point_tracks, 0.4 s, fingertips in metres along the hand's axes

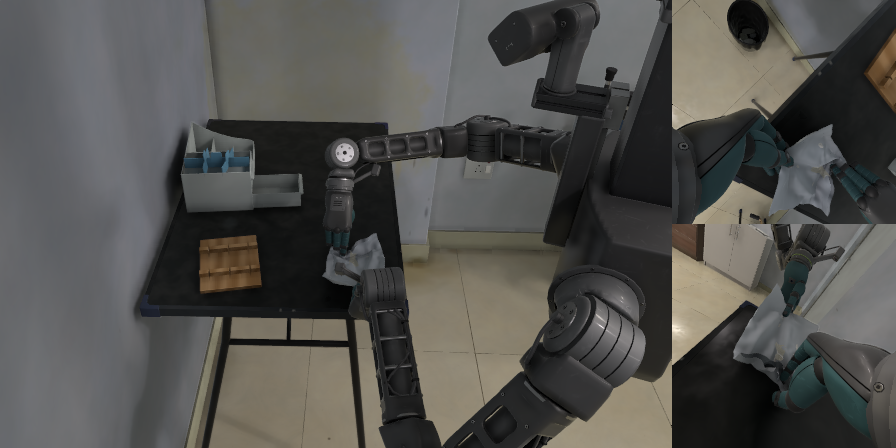R 20 58 1463, 4 81 58, -14 58 -80, 10, tips 15 29 124, 15 64 126, 6 43 75, -10 40 67. L 57 128 1324, 7 -39 92, 24 -89 -39, 0, tips 18 -46 125, 22 -57 128, 5 -38 121, -13 -47 122. Base. Camera 1737, 2 -79 -61
0: (341.9, 205.4, 1.393)
1: (344.2, 243.4, 1.475)
2: (342.5, 251.1, 1.451)
3 thumb: (0.015, 0.029, 0.124)
4 index: (0.015, 0.064, 0.126)
5 middle: (0.006, 0.043, 0.075)
6 ring: (-0.010, 0.040, 0.067)
10: (359.7, 311.5, 1.214)
11: (362.7, 278.6, 1.320)
12: (360.3, 286.5, 1.328)
13 thumb: (0.018, -0.046, 0.125)
14 index: (0.022, -0.057, 0.128)
15 middle: (0.005, -0.038, 0.121)
16 ring: (-0.013, -0.047, 0.122)
base: (0.000, 0.000, 0.000)

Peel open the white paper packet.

0: (345.4, 205.4, 1.394)
1: (347.5, 243.4, 1.476)
2: (346.0, 251.0, 1.452)
4 index: (0.015, 0.064, 0.125)
10: (359.9, 311.3, 1.214)
11: (362.9, 278.4, 1.321)
12: (360.4, 286.3, 1.329)
13 thumb: (0.022, -0.091, 0.095)
14 index: (0.018, -0.021, 0.109)
15 middle: (0.006, -0.034, 0.118)
